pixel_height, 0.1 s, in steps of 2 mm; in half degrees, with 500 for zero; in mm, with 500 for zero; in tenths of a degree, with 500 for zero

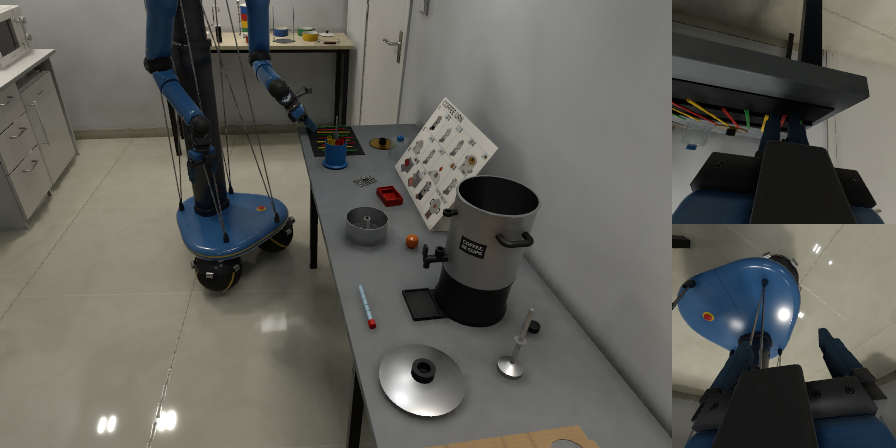R -511 884 1644, -11 99 11, -65 2 -76, 94. L -69 737 1818, 63 76 13, -19 0 98, 14. Base. Camera 1520, 2 56 83, 100 -3 0

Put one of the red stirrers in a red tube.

R202174318 L313127392500500500486 B500500500
